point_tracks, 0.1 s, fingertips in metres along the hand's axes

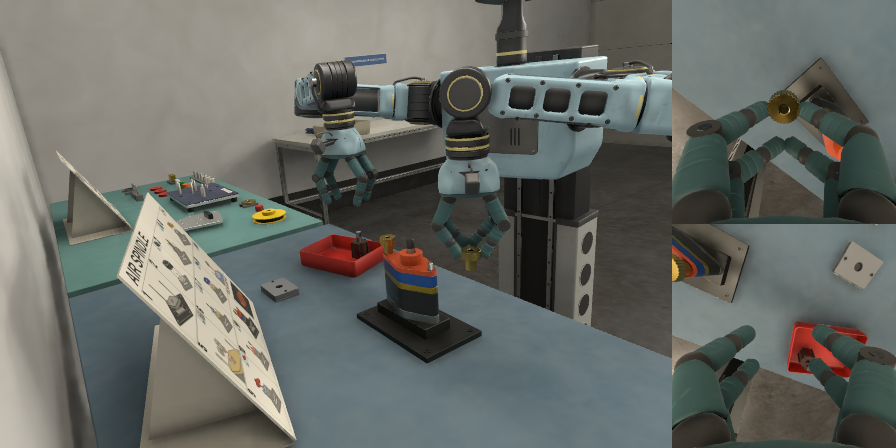R 21 -56 951, 10 95 30, -85 -7 53, 50, tips 18 -33 131, 19 33 131, -19 33 131, -19 -33 131. L 199 31 714, 11 95 30, -97 4 22, 22, tips 19 19 130, 19 -19 130, -19 -6 127, -19 7 127. Base. Camera 1297, -11 -95 -30
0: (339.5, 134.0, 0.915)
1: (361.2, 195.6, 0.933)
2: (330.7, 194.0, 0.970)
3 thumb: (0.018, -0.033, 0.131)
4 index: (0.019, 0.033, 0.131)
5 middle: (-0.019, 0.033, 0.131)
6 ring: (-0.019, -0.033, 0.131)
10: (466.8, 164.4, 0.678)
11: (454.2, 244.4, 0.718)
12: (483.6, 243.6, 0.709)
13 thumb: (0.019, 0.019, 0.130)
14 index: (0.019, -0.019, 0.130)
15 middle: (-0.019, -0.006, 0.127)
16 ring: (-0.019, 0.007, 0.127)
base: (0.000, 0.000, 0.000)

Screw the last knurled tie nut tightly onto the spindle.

0: (339.1, 134.0, 0.916)
1: (360.9, 195.6, 0.933)
2: (330.3, 194.0, 0.970)
3 thumb: (0.019, -0.034, 0.131)
4 index: (0.019, 0.034, 0.131)
10: (433.0, 157.0, 0.717)
11: (427.6, 232.9, 0.757)
12: (445.4, 232.3, 0.751)
13 thumb: (0.019, 0.010, 0.127)
14 index: (0.019, -0.004, 0.125)
15 middle: (-0.019, -0.004, 0.126)
16 ring: (-0.019, 0.005, 0.126)
